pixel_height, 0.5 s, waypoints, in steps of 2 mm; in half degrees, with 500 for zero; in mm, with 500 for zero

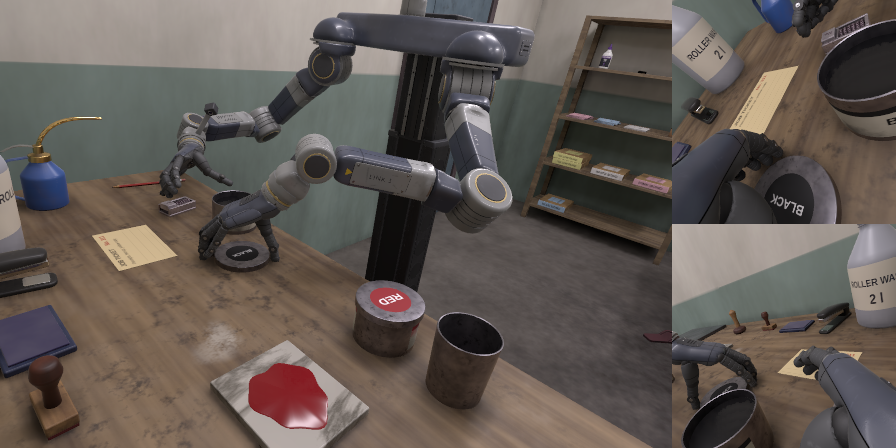R -250 338 863, 69 51 -52, -50 -18 -84, 96, tips 15 -30 112, 21 124 112, 4 125 114, -13 125 110, -29 120 89. L -136 390 679, -5 100 1, 100 5 2, 96, tips 15 18 120, 21 -106 123, 4 -106 124, -13 -107 120, -27 -97 106. Camera 1280, 5 41 91, 99 -11 0

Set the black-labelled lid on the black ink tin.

R205186471t500500500i500501500m500500500r500500501l500500500 L239253444500500501488t500493503i500509502m500511501r500514501l499503501
